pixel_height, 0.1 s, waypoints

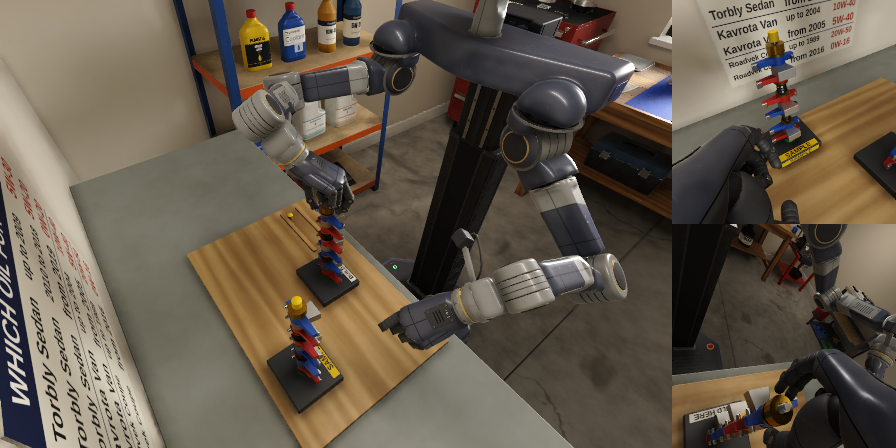R -13 521 563, 0 100 0, 99 0 -11, 37, tips 15 21 125, 24 73 125, 6 73 125, -10 40 66, -22 39 59. L 133 621 355, -21 88 42, 89 0 45, 23, tips 16 -20 106, 17 -73 107, 6 -44 74, -10 -41 66, -21 -39 60. Base. Camera 808, 1 72 70, 100 -1 0

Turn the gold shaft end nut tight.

R326205286500502500489t500506500i500495500m500495500r500500499l500500500 L400316187500500500499t500500501i500500501m500500500r500500500l500500500 B500500500
